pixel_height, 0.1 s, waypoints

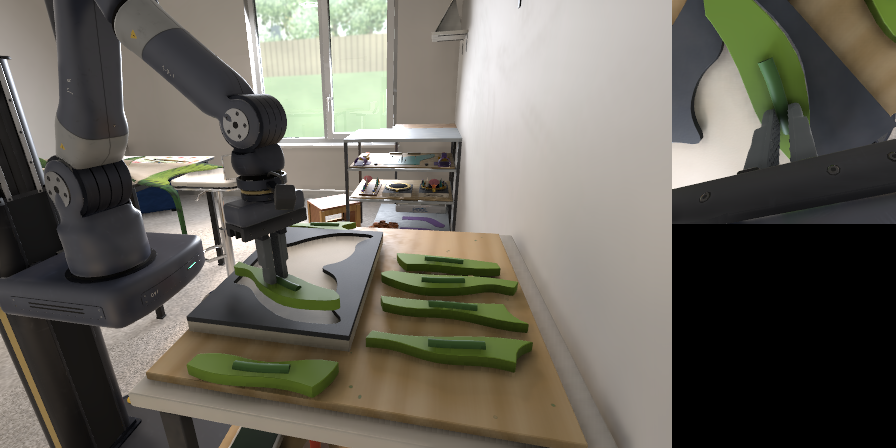R -104 266 505, 3 100 -3, -69 0 -72, 12. Base. Camera 348, -2 35 94, 100 4 0

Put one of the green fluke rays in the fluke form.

R276279070500500500488 B500500500
